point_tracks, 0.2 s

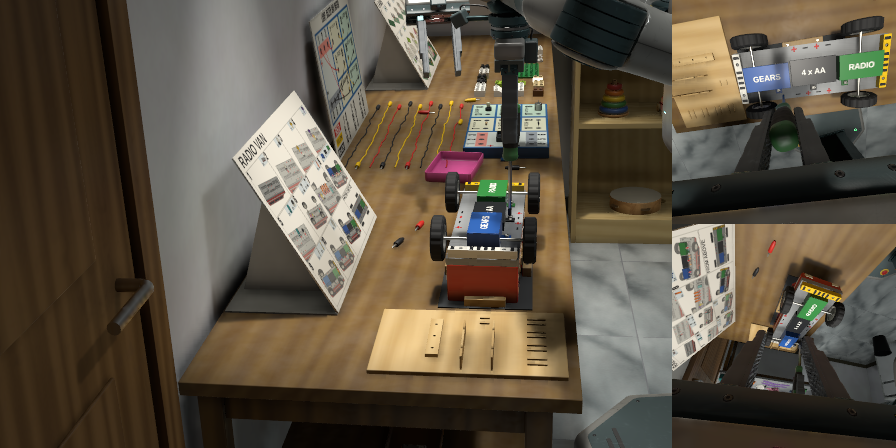R 213 -310 2002, 4 94 -34, 100 -5 -3, 52. L 297 -155 1698, 6 93 35, 19 -36 92, 29. Base. Camera 760, -6 -93 -36
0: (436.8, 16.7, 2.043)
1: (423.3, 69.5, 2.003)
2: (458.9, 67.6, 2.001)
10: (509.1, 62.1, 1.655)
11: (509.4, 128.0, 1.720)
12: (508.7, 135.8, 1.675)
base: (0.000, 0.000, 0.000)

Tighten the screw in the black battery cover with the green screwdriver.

0: (436.9, 16.6, 2.043)
1: (423.3, 69.5, 2.003)
2: (458.9, 67.6, 2.001)
10: (508.8, 57.9, 1.663)
11: (502.9, 125.0, 1.722)
12: (514.8, 130.0, 1.688)
